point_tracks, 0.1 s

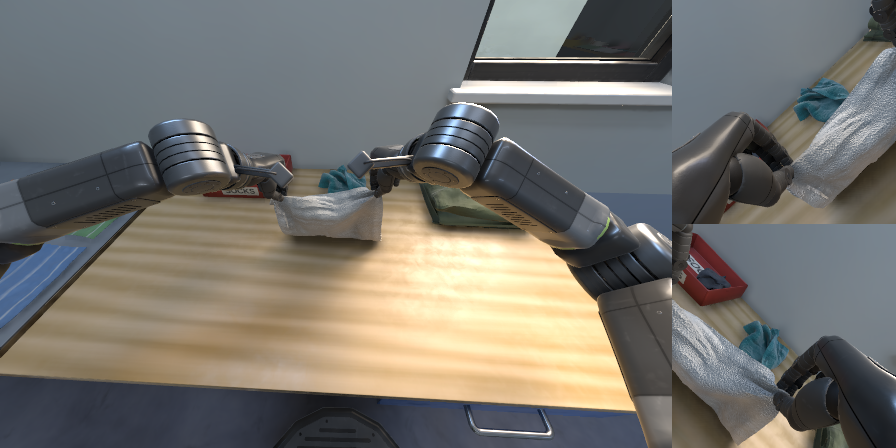R 85 -68 469, -5 52 85, -23 -83 50, 0, tips 14 44 122, 16 59 126, 4 58 126, -12 50 122, -27 52 109. L -120 -59 483, 6 53 85, -25 83 -50, 0, tips 15 -46 121, 17 -58 126, 3 -55 125, -12 -49 122, -28 -52 109. Base. Head 1 36. Camera 1269, 0 -70 -71
0: (390.5, 143.2, 0.367)
1: (377.3, 194.3, 0.464)
2: (374.3, 187.0, 0.474)
3: (0.014, 0.044, 0.122)
4: (0.016, 0.059, 0.126)
5: (0.004, 0.058, 0.126)
6: (-0.012, 0.050, 0.122)
7: (-0.027, 0.052, 0.109)
10: (260.1, 151.4, 0.381)
11: (277.6, 199.3, 0.478)
12: (281.1, 192.2, 0.488)
13: (0.015, -0.046, 0.121)
14: (0.017, -0.058, 0.126)
15: (0.003, -0.055, 0.125)
16: (-0.012, -0.049, 0.122)
17: (-0.028, -0.052, 0.109)
base: (0.000, 0.000, 0.000)
head: (0.019, 0.629)

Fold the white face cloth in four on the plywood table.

0: (391.0, 152.5, 0.365)
1: (377.8, 202.6, 0.461)
2: (374.7, 195.2, 0.471)
3: (0.020, 0.070, 0.108)
4: (0.020, 0.035, 0.116)
5: (0.005, 0.047, 0.121)
6: (-0.012, 0.051, 0.122)
10: (259.2, 160.8, 0.378)
11: (276.9, 207.5, 0.474)
12: (280.4, 200.2, 0.485)
13: (0.019, -0.070, 0.108)
14: (0.020, -0.037, 0.117)
15: (0.004, -0.046, 0.120)
